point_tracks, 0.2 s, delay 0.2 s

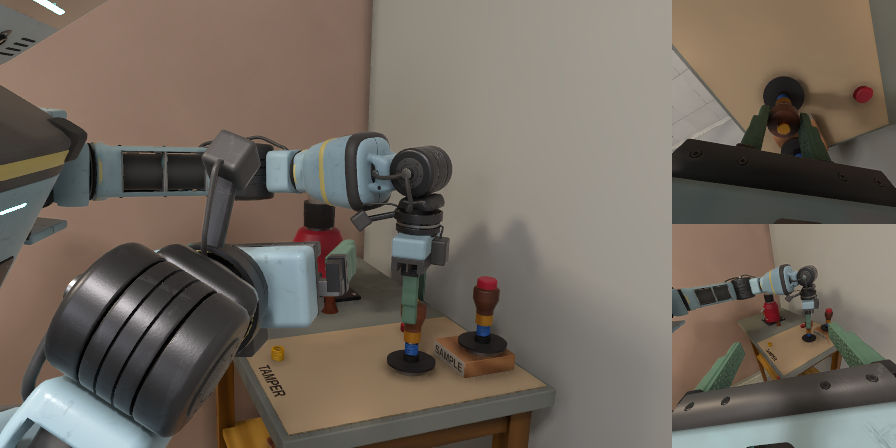R -51 27 492, 18 -13 98, 98 -4 -18, 110. L 115 128 902, -3 97 22, 35 -20 92, 37. Base. Camera 416, 2 -97 -22
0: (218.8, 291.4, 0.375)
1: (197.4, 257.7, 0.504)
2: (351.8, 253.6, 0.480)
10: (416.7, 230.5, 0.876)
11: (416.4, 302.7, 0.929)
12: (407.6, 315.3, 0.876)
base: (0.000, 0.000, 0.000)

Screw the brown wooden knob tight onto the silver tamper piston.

0: (218.9, 291.5, 0.375)
1: (197.5, 257.8, 0.504)
2: (351.9, 253.7, 0.480)
10: (416.6, 230.7, 0.875)
11: (408.1, 300.8, 0.936)
12: (416.8, 318.1, 0.867)
